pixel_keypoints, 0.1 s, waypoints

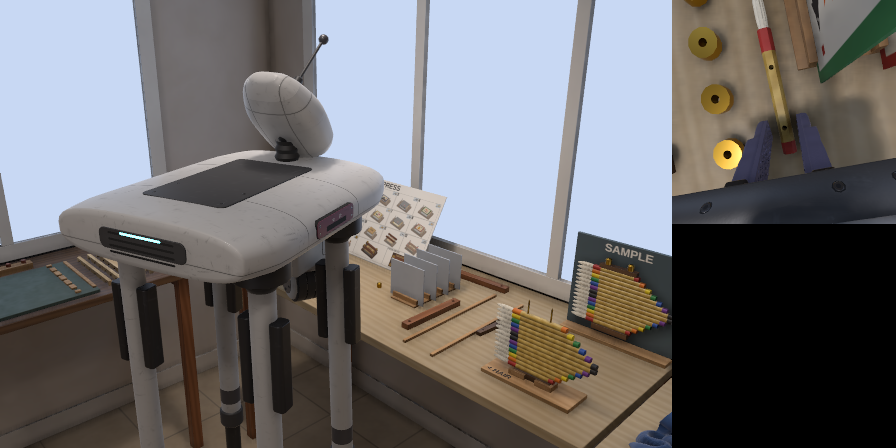R -133 115 2274, -24 78 58, 74 -24 62, 26. Base. Camera 1665, -1 -94 -33

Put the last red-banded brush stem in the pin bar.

R470509501 B500500500
